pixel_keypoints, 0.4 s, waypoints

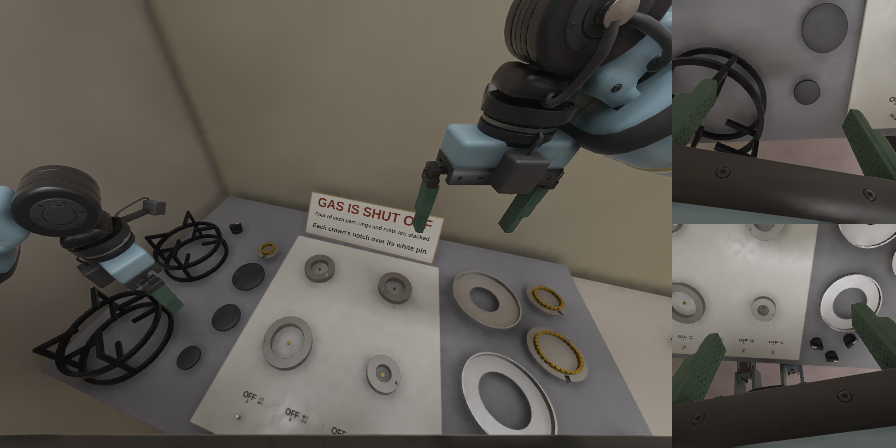R 173 -3 309, 0 73 69, 100 0 0, 110. L -336 122 427, 2 72 69, 85 35 -40, 110. Base. Head 0 44. Camera 552, 0 -72 -69

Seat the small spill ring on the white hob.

R673363501 L281532509342620509306570509 B500500500
